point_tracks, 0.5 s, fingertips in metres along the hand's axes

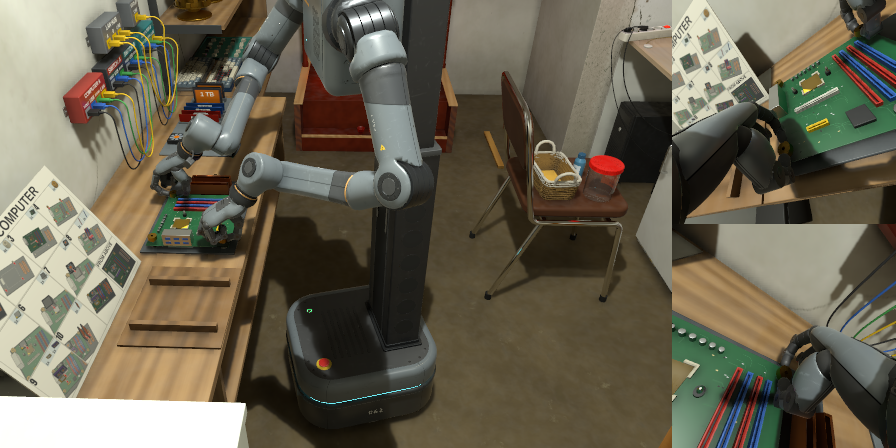R -435 -77 1518, 1 80 59, -98 -12 17, 6, tips 17 30 107, 25 61 109, 6 44 66, -13 41 59. L -272 43 1353, 0 81 59, 98 -13 18, 7, tips 17 -30 107, 25 -62 108, 6 -44 67, -13 -40 59. Base. Camera 872, 0 -80 -60
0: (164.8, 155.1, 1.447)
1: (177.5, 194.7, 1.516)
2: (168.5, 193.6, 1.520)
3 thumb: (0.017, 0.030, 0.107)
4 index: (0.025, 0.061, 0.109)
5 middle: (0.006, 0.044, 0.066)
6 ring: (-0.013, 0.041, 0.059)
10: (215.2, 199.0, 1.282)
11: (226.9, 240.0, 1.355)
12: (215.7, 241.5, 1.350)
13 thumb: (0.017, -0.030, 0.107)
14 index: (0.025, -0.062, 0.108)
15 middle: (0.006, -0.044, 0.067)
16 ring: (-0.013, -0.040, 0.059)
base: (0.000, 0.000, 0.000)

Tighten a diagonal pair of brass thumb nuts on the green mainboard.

0: (166.3, 155.0, 1.445)
1: (176.2, 196.1, 1.509)
2: (172.2, 191.8, 1.525)
3 thumb: (0.018, 0.031, 0.106)
4 index: (0.025, 0.061, 0.108)
5 middle: (0.006, 0.044, 0.068)
6 ring: (-0.013, 0.042, 0.061)
10: (214.3, 199.2, 1.283)
11: (223.8, 241.9, 1.350)
12: (217.1, 239.5, 1.358)
13 thumb: (0.018, -0.033, 0.106)
14 index: (0.025, -0.058, 0.107)
15 middle: (0.006, -0.044, 0.064)
16 ring: (-0.013, -0.042, 0.057)
